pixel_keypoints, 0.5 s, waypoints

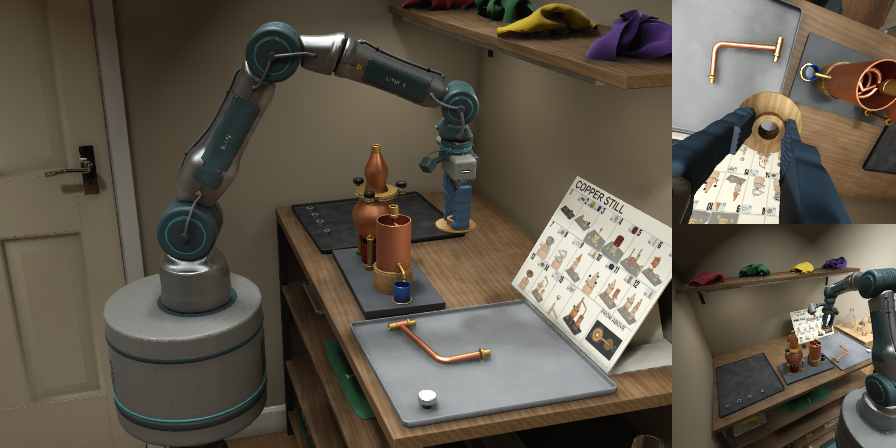R 248 -18 1657, 2 90 44, -21 -43 88, 37. Base. Camera 825, -2 -93 -36

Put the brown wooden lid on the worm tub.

R576370552577451554571440547 B500500500
